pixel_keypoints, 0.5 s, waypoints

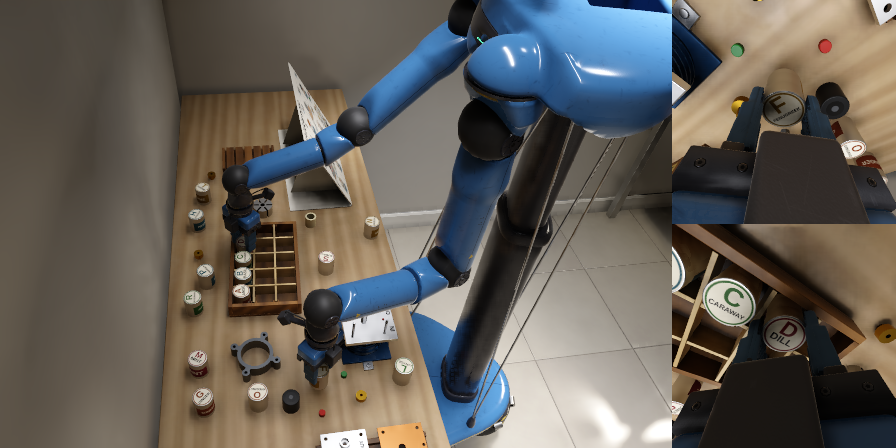R -251 50 1512, -5 70 71, -77 -48 42, 42. L -37 321 1224, -5 71 70, -64 51 -57, 42. Base. Camera 2017, 5 -71 -71

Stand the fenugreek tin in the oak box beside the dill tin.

R404479501418537498397515503 L469606511457661518479650503 B500500500
